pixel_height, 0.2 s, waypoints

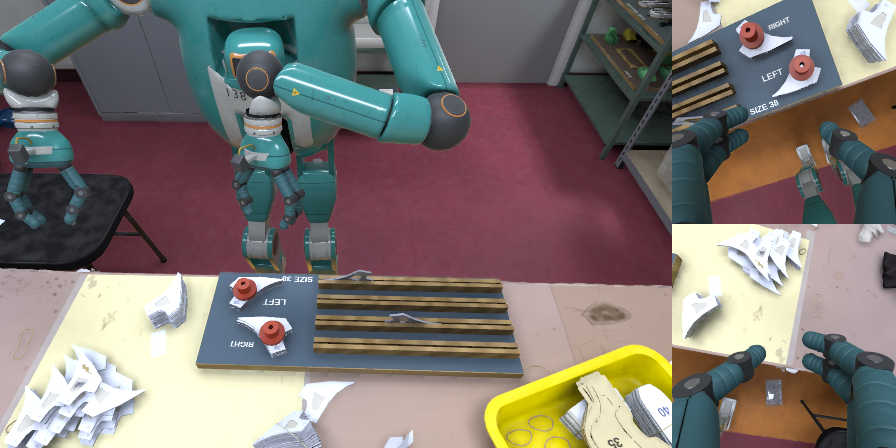R -496 529 500, -2 84 -54, -97 -14 -18, 33, tips 0 -26 145, 12 25 146, -12 25 147. L -129 546 520, -4 94 -34, -90 11 43, 66, tips 0 42 146, 12 -41 147, -12 -41 147. Base. Camera 716, -1 74 67, 100 1 0

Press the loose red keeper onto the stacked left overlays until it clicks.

R052216188500500500501t500500500i500500500m500500500 L266212170500500500501t500500500i500500500m500500501 B500500500
